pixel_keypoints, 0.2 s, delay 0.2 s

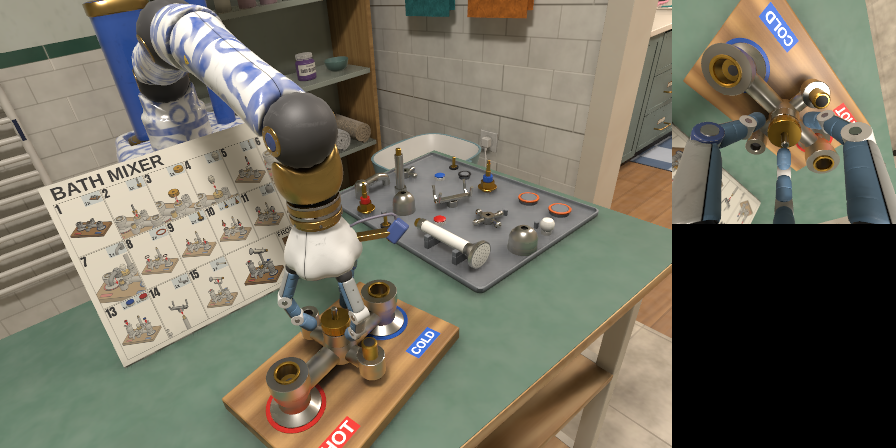R -1 120 559, 14 85 51, -41 52 -75, 50, tips 0 -33 147, 29 16 147, -28 16 146. Base. Camera 498, -13 -84 -52

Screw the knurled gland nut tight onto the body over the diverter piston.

R484522500495614500504660501t500505500i496498500m503498500
